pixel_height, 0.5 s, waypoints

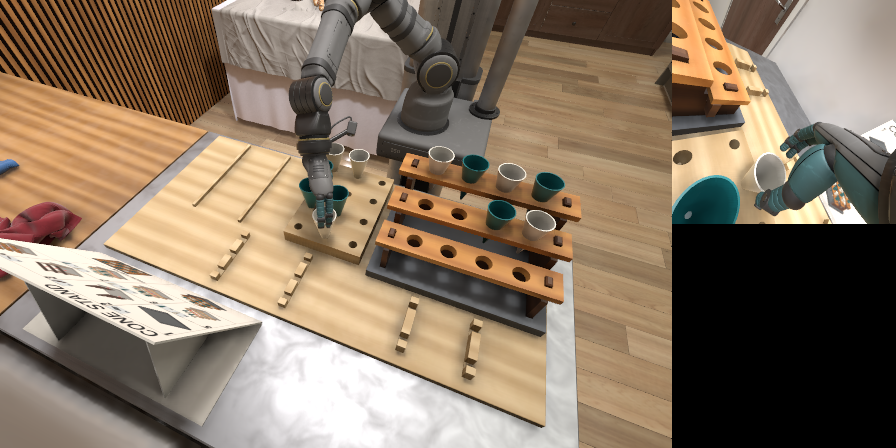R -20 505 460, 0 100 0, 9 0 -100, 58, tips 13 4 104, 18 74 105, 3 74 106. Base. Camera 636, 1 77 64, 100 -1 0

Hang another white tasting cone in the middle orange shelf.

R323214114500500501499t500502500i500499500m500499500 B500500500
